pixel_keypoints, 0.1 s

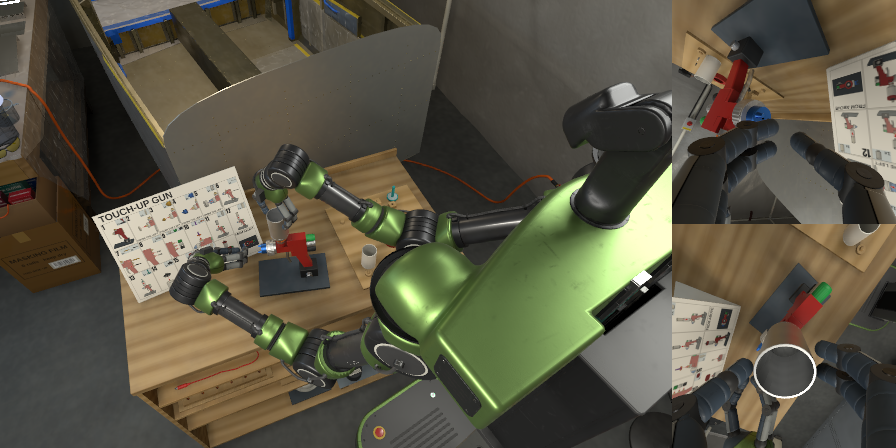R -158 -21 1128, 1 61 79, 82 45 -36, 57, tips 0 -37 145, 12 36 147, -12 37 147. L -272 79 1195, 54 -18 82, -83 -23 50, 11, tips 0 15 146, 12 -13 146, -12 -13 147. Base. Camera 2066, -1 -61 -79

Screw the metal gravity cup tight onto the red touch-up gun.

R434441500430478499450495501t500505501i500495500m500495500 L369557500398537502408544498t500500500i500499500m500500500 B500500500
